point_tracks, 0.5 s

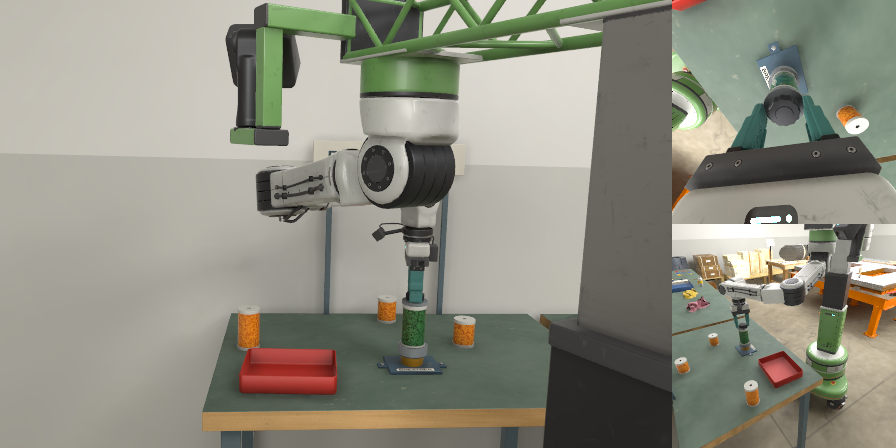R 179 158 1375, -3 99 15, 7 -14 99, 52. Base. Camera 1376, 3 -99 -15
0: (416.2, 240.5, 1.357)
1: (414.8, 296.6, 1.339)
2: (412.8, 288.5, 1.410)
base: (0.000, 0.000, 0.000)

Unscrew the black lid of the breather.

0: (416.5, 240.6, 1.358)
1: (400.0, 293.6, 1.362)
2: (427.9, 291.5, 1.388)
